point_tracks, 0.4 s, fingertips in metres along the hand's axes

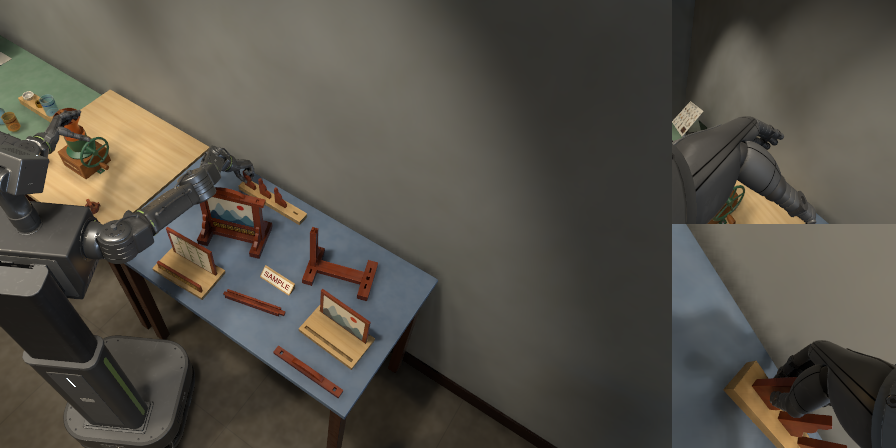R -343 -175 2172, 27 72 63, 57 -65 50, 7, tips 13 28 104, 19 48 105, 5 48 105, -8 34 53, -18 32 48. L -775 -299 1711, 71 -11 69, 42 86 -29, 81, tips 13 10 103, 18 -89 104, 3 -89 105, -11 -90 102, -24 -88 86. Base. Camera 2523, 4 -59 -81
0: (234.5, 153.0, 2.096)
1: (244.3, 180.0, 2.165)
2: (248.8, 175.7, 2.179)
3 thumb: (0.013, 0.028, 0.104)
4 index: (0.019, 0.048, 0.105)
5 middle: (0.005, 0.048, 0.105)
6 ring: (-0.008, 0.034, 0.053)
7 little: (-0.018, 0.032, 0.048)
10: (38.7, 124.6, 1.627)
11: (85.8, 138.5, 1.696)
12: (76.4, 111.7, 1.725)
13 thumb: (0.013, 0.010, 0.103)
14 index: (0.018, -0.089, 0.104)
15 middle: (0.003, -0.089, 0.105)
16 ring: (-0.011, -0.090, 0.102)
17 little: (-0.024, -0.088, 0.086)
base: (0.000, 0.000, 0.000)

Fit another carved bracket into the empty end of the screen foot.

0: (234.1, 149.9, 2.082)
1: (244.5, 176.6, 2.153)
2: (247.8, 173.5, 2.163)
3 thumb: (0.015, 0.046, 0.097)
4 index: (0.018, 0.038, 0.102)
5 middle: (0.005, 0.040, 0.101)
6 ring: (-0.008, 0.034, 0.051)
7 little: (-0.017, 0.033, 0.046)
